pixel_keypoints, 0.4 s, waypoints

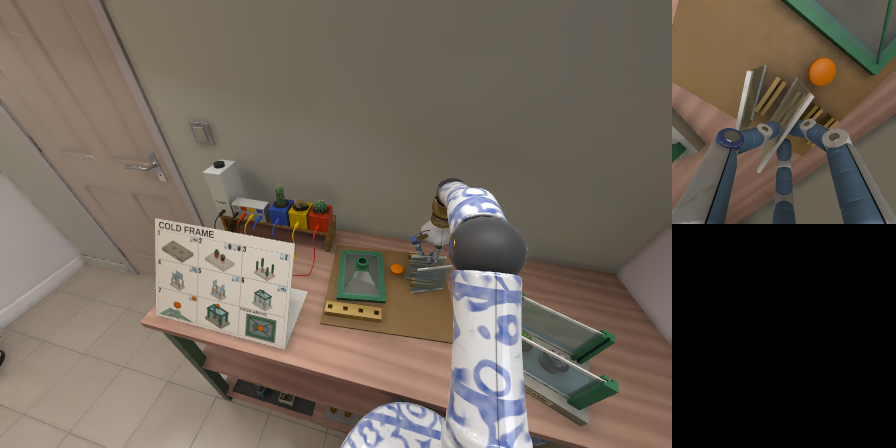R 301 109 808, 0 77 64, 5 -64 77, 13, tips 0 -14 147, 12 7 147, -13 8 146. Base. Camera 722, 0 -77 -64

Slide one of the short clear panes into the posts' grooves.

R600507500592552506589545494t500502499i493496500m504498500 B500500500
